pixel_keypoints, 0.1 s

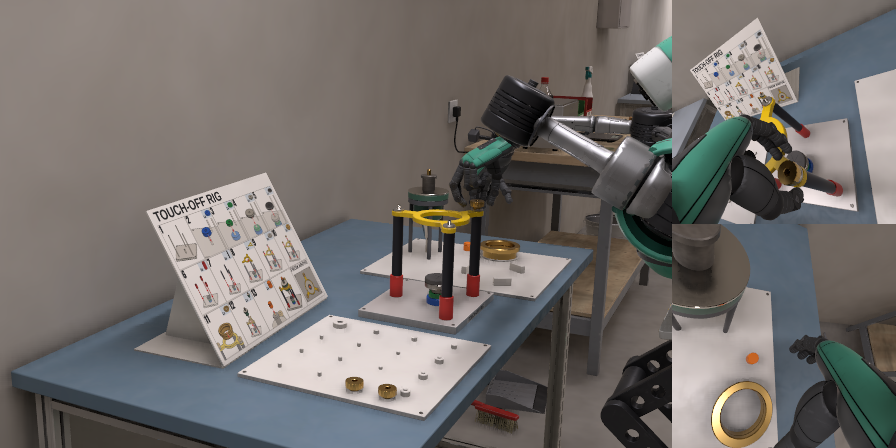R 395 -47 2159, 15 99 -5, -44 11 89, 96, tips 15 -25 116, 21 119 116, 4 120 117, -12 120 114, -28 115 94. L 293 -51 1777, 0 97 24, 100 0 3, 42, tips 15 -18 124, 24 -76 125, 6 -75 125, -10 -40 66, -21 -39 60. Base. Camera 587, 1 -97 -24

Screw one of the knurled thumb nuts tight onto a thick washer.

R646402500t500499500i500500500m500500500r500500500l499501499 L642377500654461505625463495t500500500i499501500m500500500l499500499
